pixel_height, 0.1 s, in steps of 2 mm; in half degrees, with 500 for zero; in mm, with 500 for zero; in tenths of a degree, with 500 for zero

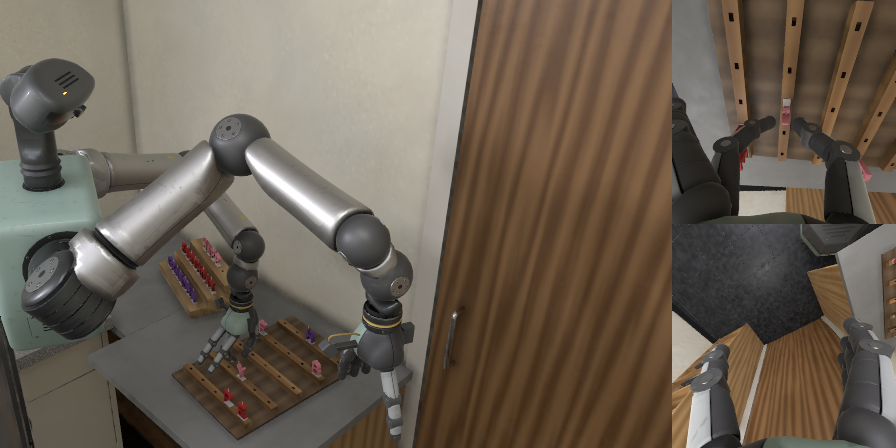R 98 709 781, 0 100 0, -40 0 92, 126, tips 0 -75 145, 23 74 147, 0 74 147, -23 74 147. L -194 1046 1288, -5 100 -3, 73 6 68, 18, tips 0 18 145, 23 -102 129, 0 -17 146, -23 -102 129. Base. Camera 2006, 2 45 89, 100 -5 0

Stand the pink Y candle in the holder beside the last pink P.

R372396648 L238354478500499500499t500500500i500501501m500500500r500500500 B500500500
